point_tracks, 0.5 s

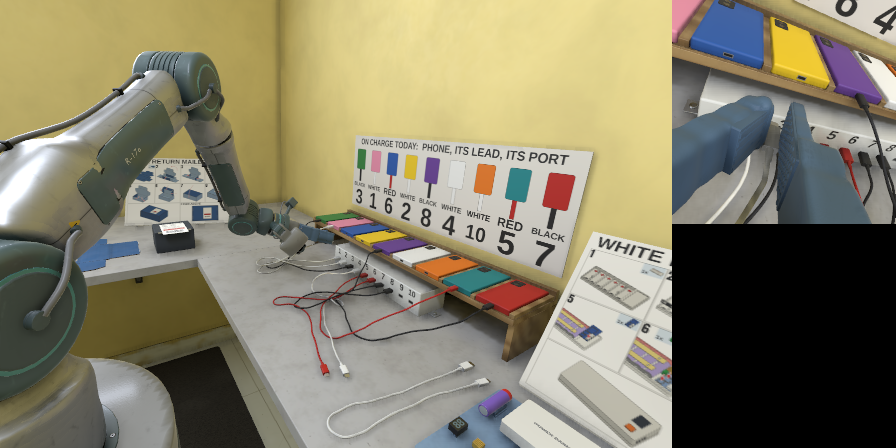R -22 40 958, 88 24 41, 38 16 -91, 10. Base. Camera 426, 4 -96 -28
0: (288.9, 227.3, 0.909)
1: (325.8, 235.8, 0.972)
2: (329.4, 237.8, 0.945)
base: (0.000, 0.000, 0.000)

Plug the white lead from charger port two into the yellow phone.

0: (307.8, 222.5, 0.925)
1: (339.8, 229.4, 1.001)
2: (344.7, 231.0, 0.978)
